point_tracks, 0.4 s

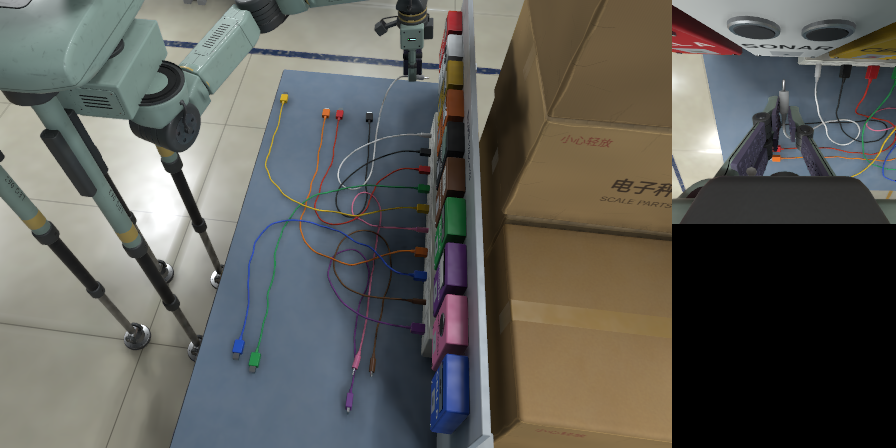R 190 -376 1214, 13 58 80, -11 81 -57, 11. Base. Camera 975, 0 -57 -82
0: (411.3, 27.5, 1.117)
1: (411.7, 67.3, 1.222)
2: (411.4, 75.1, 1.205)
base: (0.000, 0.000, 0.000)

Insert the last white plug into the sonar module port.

0: (417.1, 29.6, 1.118)
1: (417.4, 70.2, 1.221)
2: (417.1, 75.4, 1.209)
